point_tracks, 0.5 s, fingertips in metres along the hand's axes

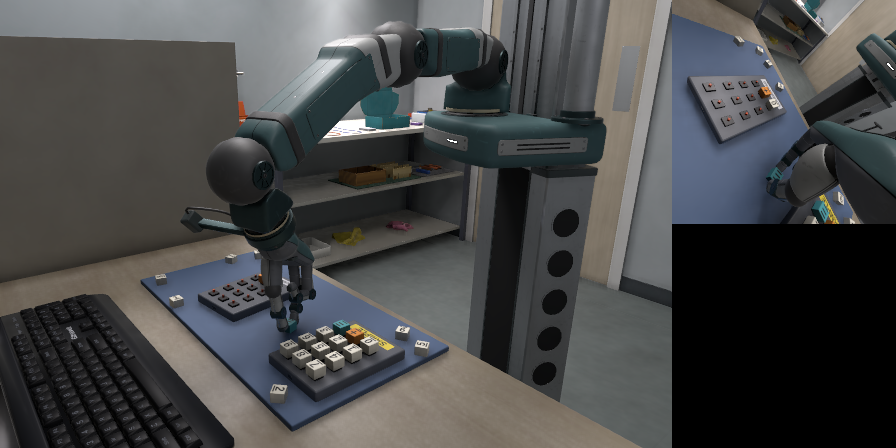R -65 130 700, 1 99 14, 47 -13 87, 6, tips 15 31 124, 16 60 126, 7 43 74. Camera 365, 0 -95 -30
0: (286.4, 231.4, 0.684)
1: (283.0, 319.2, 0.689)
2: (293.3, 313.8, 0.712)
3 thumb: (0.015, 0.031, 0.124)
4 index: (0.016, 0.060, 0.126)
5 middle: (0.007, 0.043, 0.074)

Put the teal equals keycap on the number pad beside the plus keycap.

0: (280.2, 205.0, 0.687)
1: (282.2, 293.1, 0.687)
2: (289.2, 290.0, 0.705)
3 thumb: (0.016, 0.039, 0.122)
4 index: (0.017, 0.054, 0.124)
5 middle: (0.007, 0.044, 0.068)
